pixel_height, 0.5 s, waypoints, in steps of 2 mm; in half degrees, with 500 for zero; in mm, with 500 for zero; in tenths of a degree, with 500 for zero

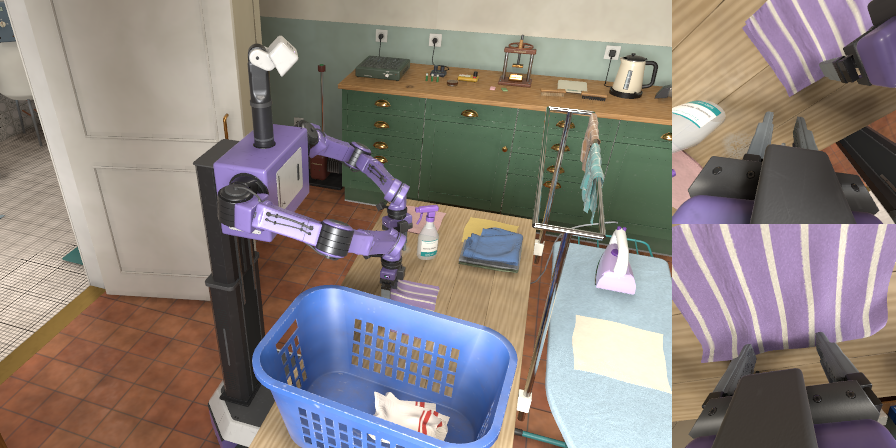R 173 1199 1480, 0 100 0, -34 0 -94, 87. L 210 1114 1631, 6 99 -13, -90 0 -43, 31. Base. Camera 2032, 0 53 85, 100 1 0

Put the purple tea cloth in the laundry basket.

R389298407500500500500 L397247459 B500500500
